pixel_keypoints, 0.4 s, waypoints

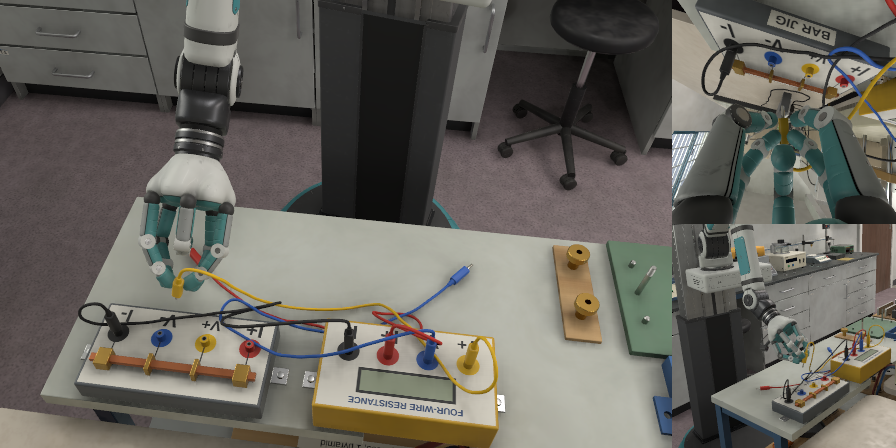R -189 66 731, -13 99 -8, 72 4 -69, 23, tips 0 -26 146, 25 -9 147, 9 7 145, 12 -17 93, -9 -6 145. Base. Camera 739, 1 -66 -75

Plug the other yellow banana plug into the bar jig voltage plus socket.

R373472535351613513364612511t500500500i500499500m487489490r500500501l514509490 B499500500
